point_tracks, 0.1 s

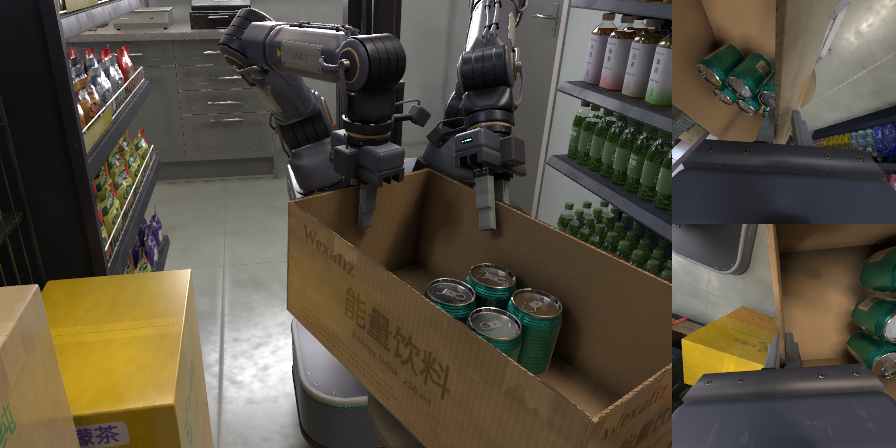R 38 -8 829, -3 89 45, 58 38 -72, 4. L 218 -1 784, 0 98 -18, 74 12 66, 21. Camera 793, 0 -91 -41
0: (365.9, 138.7, 0.775)
1: (356.2, 214.2, 0.837)
2: (366.4, 220.5, 0.820)
10: (489.0, 139.1, 0.805)
11: (501.1, 223.9, 0.797)
12: (484.5, 220.3, 0.770)

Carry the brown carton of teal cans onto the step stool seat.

0: (368.8, 149.3, 0.776)
1: (362.7, 227.1, 0.831)
2: (371.4, 231.6, 0.817)
10: (495.9, 149.1, 0.808)
11: (501.5, 232.7, 0.789)
12: (493.7, 230.3, 0.776)
